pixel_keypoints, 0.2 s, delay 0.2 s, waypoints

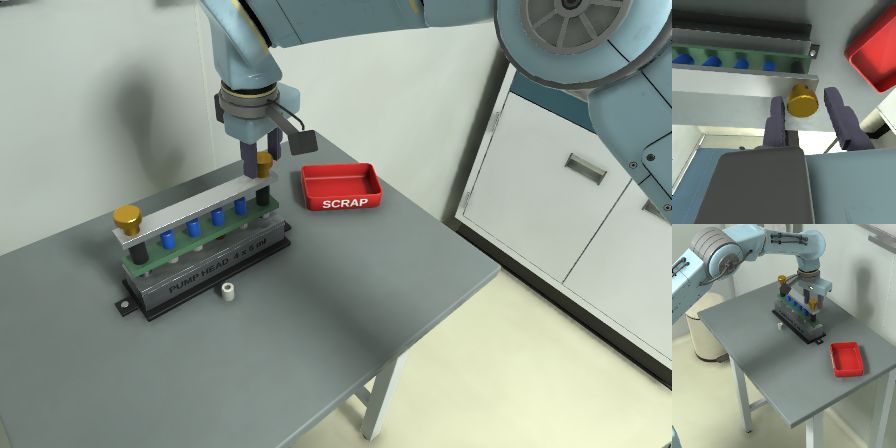R -108 -76 613, -8 72 69, 52 -56 65, 40. Camera 527, 8 -72 -69

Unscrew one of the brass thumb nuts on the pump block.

R406277517388402541434402491
